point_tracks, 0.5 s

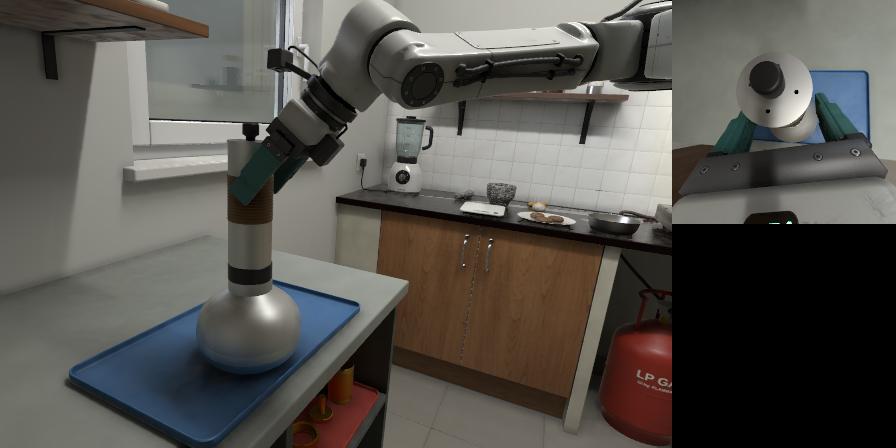R -99 -50 533, -66 67 34, 27 -22 94, 78. Camera 339, 6 -97 -24
0: (318.1, 113.7, 0.492)
1: (240.6, 189.7, 0.487)
2: (274.2, 179.7, 0.580)

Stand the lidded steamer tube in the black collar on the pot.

0: (359.5, 72.3, 0.469)
1: (288.2, 160.2, 0.464)
2: (315.3, 154.4, 0.556)
